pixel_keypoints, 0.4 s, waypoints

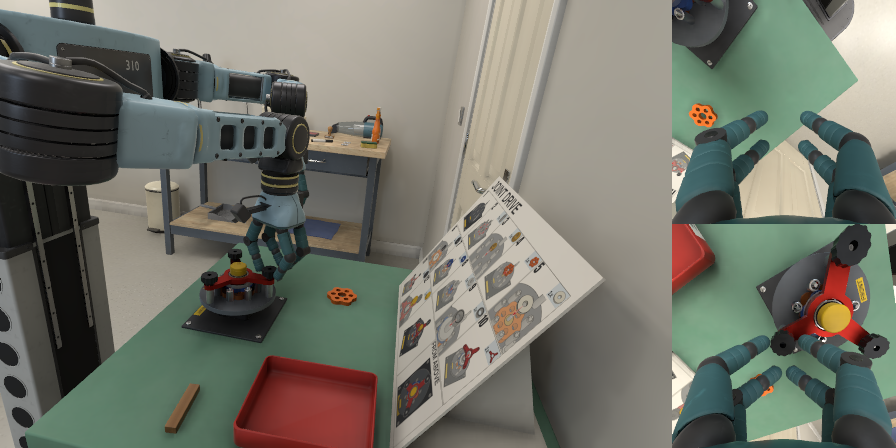R -102 71 667, -9 94 34, -79 -27 54, 28, tips 19 -22 130, 19 23 131, -19 10 127, -19 -10 127. L -113 -40 844, -9 94 34, -57 -33 76, 33, tips 19 24 131, 19 -24 131, -19 -24 131, -19 24 131. Base. Camera 403, 9 -94 -34

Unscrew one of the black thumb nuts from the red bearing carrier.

R446466473439576465447560484t500503501i500496500m500507504r500493504 L450390500442466500453477500t500500500i500500500m500500500r500500500 B500500500
